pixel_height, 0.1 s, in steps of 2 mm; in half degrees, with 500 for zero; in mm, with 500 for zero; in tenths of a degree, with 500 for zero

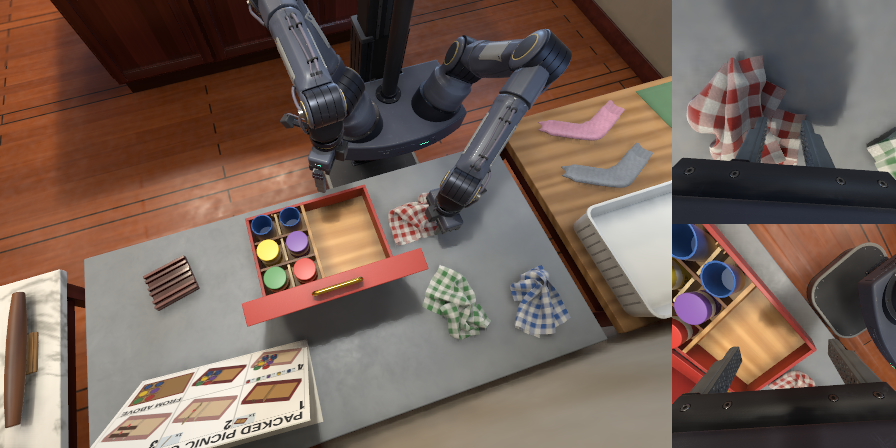R -30 719 439, 1 100 1, 31 -1 95, 100. L 268 902 367, 0 100 0, 30 0 -95, 38. Base. Camera 1730, -2 93 38, 100 2 0

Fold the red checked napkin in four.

R328168505 L433224410500500500500 B500500500
